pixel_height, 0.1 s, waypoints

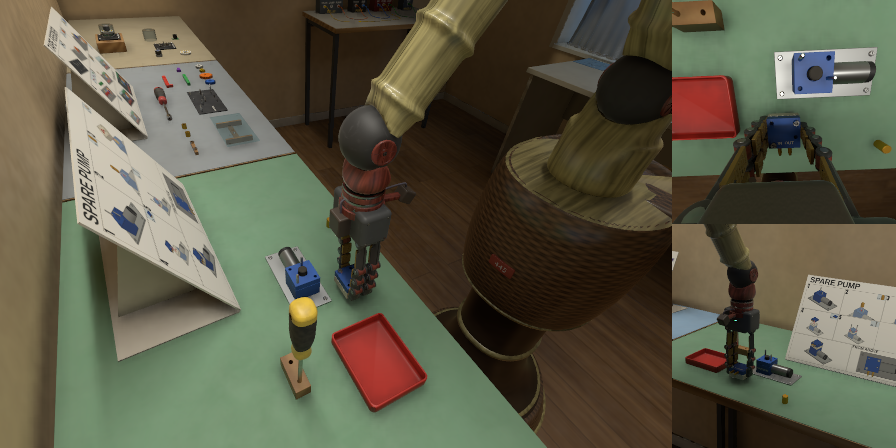R 61 495 425, 1 100 1, -48 0 88, 47. Camera 533, 4 66 75, 100 -6 0

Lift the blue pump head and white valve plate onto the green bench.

R352280025500500500491
